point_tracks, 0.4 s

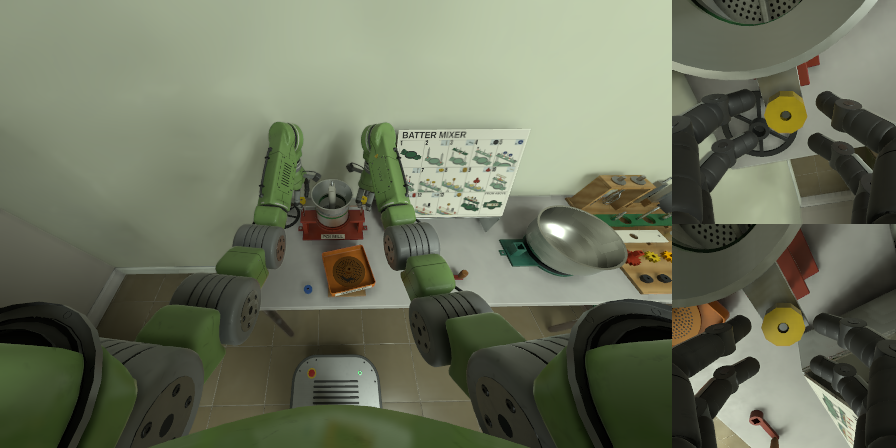R 116 -85 814, 0 58 82, 45 -73 51, 45, tips 18 -31 146, 18 30 147, -18 29 146, -18 -28 146. L -136 -90 820, 1 58 82, -23 79 -56, 44, tips 18 31 146, 18 -29 146, -18 -29 146, -18 28 145. Base. Head 0 55. Camera 810, 0 -57 -82
0: (371.2, 174.9, 0.716)
1: (363.5, 205.9, 0.797)
2: (370.3, 193.8, 0.831)
3: (0.018, -0.031, 0.146)
4: (0.018, 0.030, 0.147)
5: (-0.018, 0.029, 0.146)
6: (-0.018, -0.028, 0.146)
10: (292.7, 173.6, 0.723)
11: (295.0, 205.0, 0.803)
12: (300.7, 192.2, 0.838)
13: (0.018, 0.031, 0.146)
14: (0.018, -0.029, 0.146)
15: (-0.018, -0.029, 0.146)
16: (-0.018, 0.028, 0.145)
base: (0.000, 0.000, 0.000)
head: (-0.005, 0.955)

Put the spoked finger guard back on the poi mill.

0: (373.4, 170.4, 0.697)
1: (365.9, 201.6, 0.781)
2: (371.5, 191.4, 0.809)
3: (0.018, -0.025, 0.145)
4: (0.018, 0.021, 0.145)
5: (-0.018, 0.023, 0.145)
6: (-0.018, -0.023, 0.144)
10: (289.2, 168.2, 0.704)
11: (291.1, 201.6, 0.783)
12: (298.3, 186.5, 0.823)
13: (0.019, 0.036, 0.146)
14: (0.018, -0.035, 0.146)
15: (-0.018, -0.036, 0.147)
16: (-0.018, 0.036, 0.147)
head: (-0.003, 0.955)
